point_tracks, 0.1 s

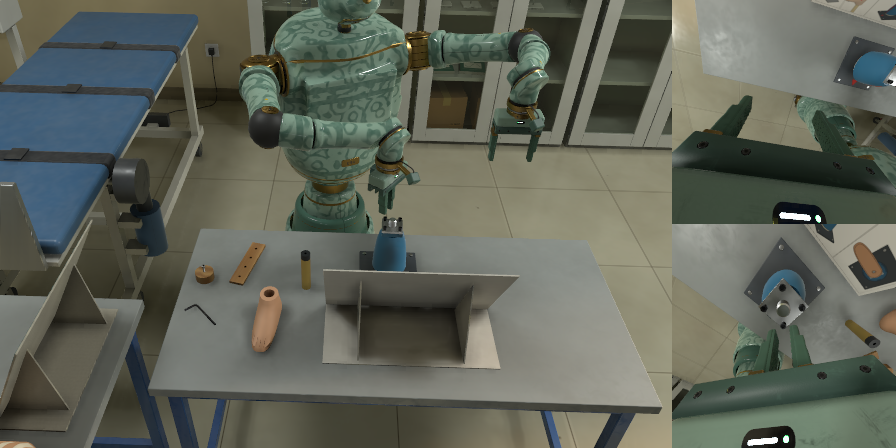R 129 -44 1553, 0 78 63, -60 50 -63, 17. L 439 -172 1513, -1 78 62, -100 -3 2, 85. Base. Camera 1868, 1 -78 -62
0: (387.6, 166.9, 1.478)
1: (388.7, 202.4, 1.565)
2: (380.8, 209.3, 1.542)
10: (518.8, 111.7, 1.439)
11: (488.5, 154.1, 1.514)
12: (530.3, 155.1, 1.512)
base: (0.000, 0.000, 0.000)

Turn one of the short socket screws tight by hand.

0: (387.7, 169.4, 1.483)
1: (388.9, 204.6, 1.570)
2: (381.0, 211.6, 1.547)
